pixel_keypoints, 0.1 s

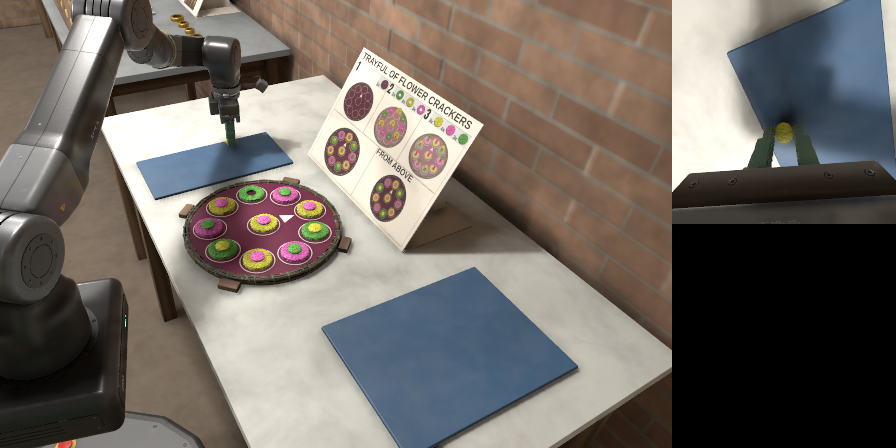R -273 -222 1373, -5 77 63, 25 62 -74, 24. Base. Camera 739, 4 -77 -63

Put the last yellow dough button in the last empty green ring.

R391299490394358489395368493 B500500500
